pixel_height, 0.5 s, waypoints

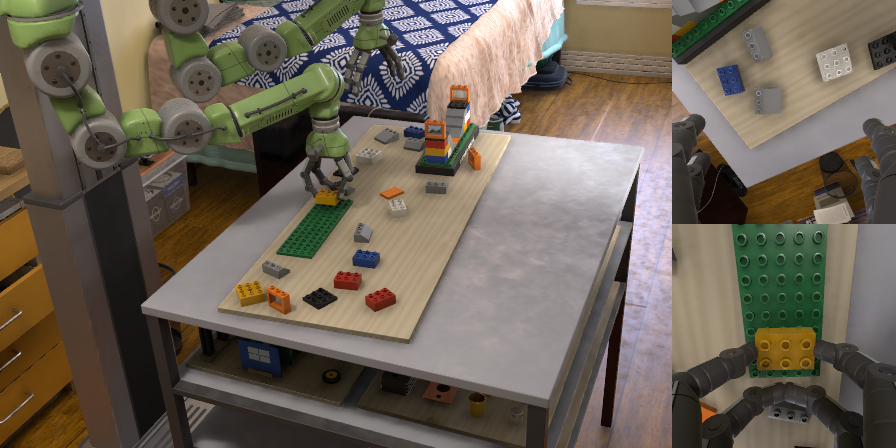R -73 867 1746, 0 100 0, -93 0 36, 40, tips 18 -26 146, 18 30 146, -18 5 140, -18 -5 140. L 46 741 2093, 0 100 0, -81 0 -58, 126, tips 18 74 147, 18 -74 147, -18 -74 147, -18 74 147. Base. Camera 923, -3 48 88, 100 7 0

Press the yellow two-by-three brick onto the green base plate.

R331193046500500500486t500537482i500446469m500475483r500525483 L374080182 B500500500
